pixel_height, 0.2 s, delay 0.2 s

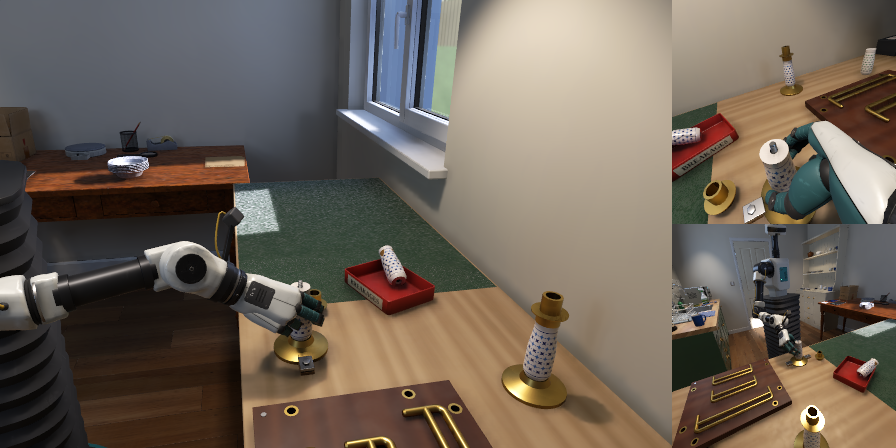R -54 446 707, 34 70 63, 88 -1 -47, 49, tips 15 15 124, 24 78 125, 6 79 125, -10 41 61, -22 40 56. Base. Camera 526, 1 37 93, 100 -2 0

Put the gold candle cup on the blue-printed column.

R295306093500500500499t500500500i500500500m500500500r500500505l500500503 B500500500
